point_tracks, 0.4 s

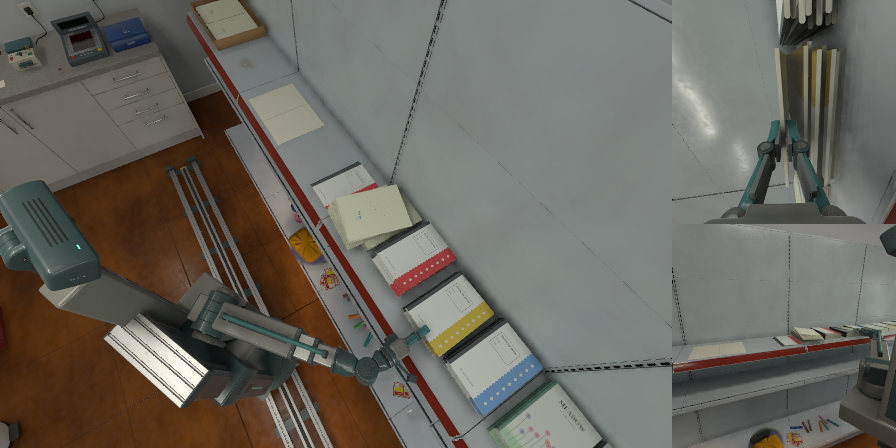R 286 348 1004, 85 -44 30, -11 40 91, 5. Base. Camera 1115, 1 -46 -89
0: (393.7, 350.4, 0.968)
1: (424.2, 329.2, 0.992)
2: (421.3, 329.9, 1.015)
base: (0.000, 0.000, 0.000)

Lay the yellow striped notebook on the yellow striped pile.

0: (398.4, 347.6, 0.942)
1: (428.2, 327.0, 0.983)
2: (421.1, 329.9, 1.018)
